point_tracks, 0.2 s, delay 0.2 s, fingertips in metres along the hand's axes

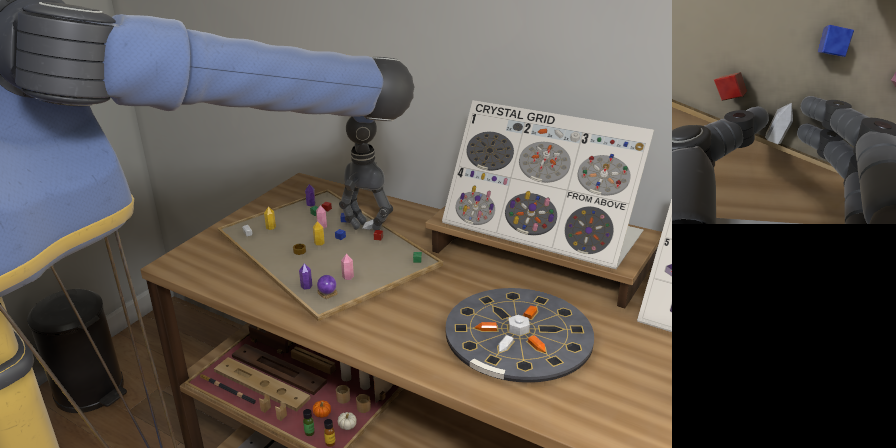R 84 -6 1959, 8 87 48, -82 -22 53, 31, tips 0 -27 176, 15 26 178, -15 26 178. Base. Camera 981, -7 -87 -48
0: (363.8, 179.7, 1.901)
1: (374.7, 222.6, 1.946)
2: (358.6, 218.5, 1.972)
3 thumb: (0.000, -0.027, 0.176)
4 index: (0.015, 0.026, 0.178)
5 middle: (-0.015, 0.026, 0.178)
base: (0.000, 0.000, 0.000)

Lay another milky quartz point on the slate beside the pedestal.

0: (363.6, 179.1, 1.901)
1: (373.3, 221.7, 1.947)
2: (359.7, 218.3, 1.970)
3 thumb: (0.000, -0.023, 0.176)
4 index: (0.015, 0.021, 0.178)
5 middle: (-0.015, 0.022, 0.178)
